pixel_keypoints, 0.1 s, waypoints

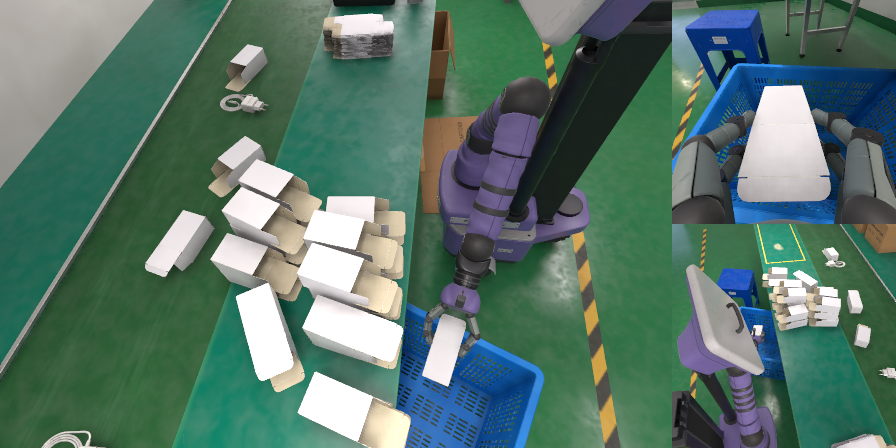R 269 291 904, -28 96 7, -91 -29 31, 59, tips 18 -38 146, 18 37 147, -18 37 146, -18 -38 146. Camera 1453, -12 -53 -84

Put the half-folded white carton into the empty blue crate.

R613633534612705547586689541t500504499i500493499m500494499r500506499
